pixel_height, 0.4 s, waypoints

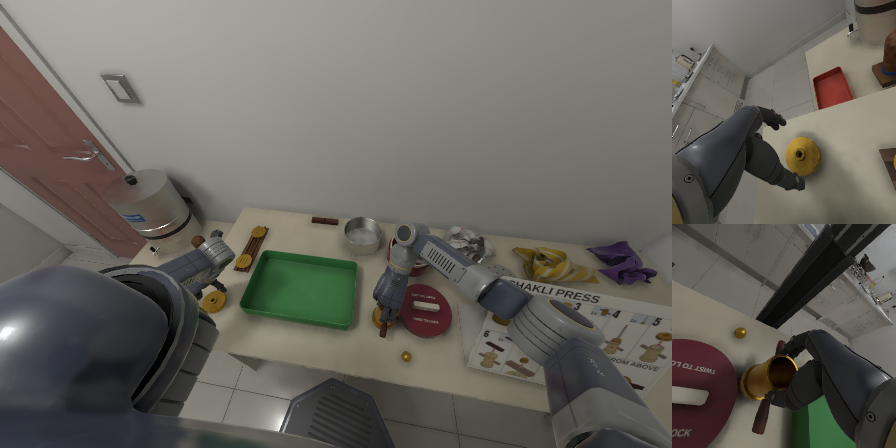R 156 654 248, -2 100 0, -42 -1 -91, 54, tips 15 9 124, 24 78 126, 6 79 125, -10 43 56, -22 42 50. L -415 682 306, 0 100 0, 98 0 20, 88, tips 15 5 125, 24 -98 126, 6 -99 125, -10 -40 66, -21 -39 59. Base. Head 20 49. Camera 760, 0 75 66, 100 0 0

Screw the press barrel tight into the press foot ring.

R388306104500500500485t503541489i497478495m500480494r500499500l501500500 L205291078500501500501t500500500i500500500m500500500r500499500l500500500 B500500500 E498499
